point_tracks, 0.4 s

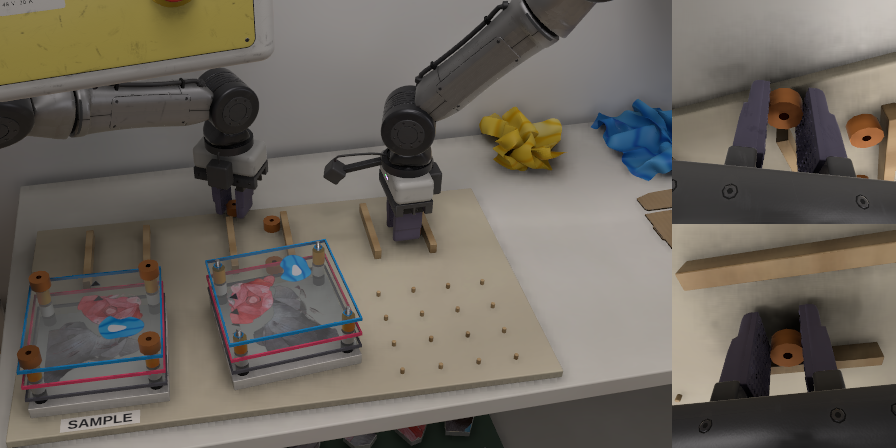R 97 1 1329, 0 80 60, -21 -59 78, 24. L -152 -31 1373, 0 80 59, 95 19 -25, 22. Base. Camera 1628, 0 -80 -60
0: (406.3, 153.3, 1.257)
1: (406.4, 232.7, 1.312)
2: (398.3, 214.8, 1.346)
10: (227.3, 132.8, 1.302)
11: (246.2, 204.8, 1.368)
12: (219.9, 199.6, 1.378)
base: (0.000, 0.000, 0.000)

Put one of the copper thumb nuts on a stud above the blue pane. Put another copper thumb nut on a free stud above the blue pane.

0: (398.1, 151.2, 1.183)
1: (399.2, 229.5, 1.248)
2: (389.7, 222.2, 1.261)
10: (222.8, 119.1, 1.240)
11: (236.1, 192.2, 1.312)
12: (222.0, 192.2, 1.312)
